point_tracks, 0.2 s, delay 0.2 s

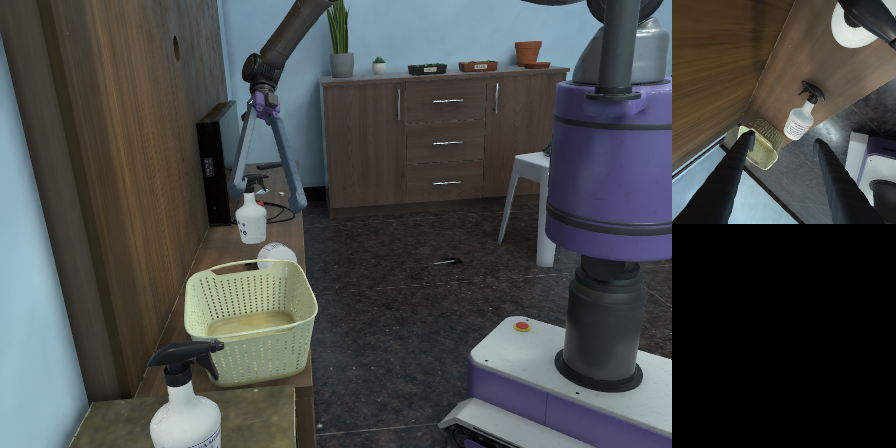R -167 -66 1362, 11 88 -46, 78 21 58, 150. Camera 565, -5 -94 -33
0: (265.5, 156.4, 1.416)
1: (237.4, 188.1, 1.312)
2: (296.0, 204.3, 1.411)

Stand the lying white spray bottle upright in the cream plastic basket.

0: (267.9, 169.7, 1.471)
1: (238.1, 208.6, 1.394)
2: (302.4, 211.0, 1.450)
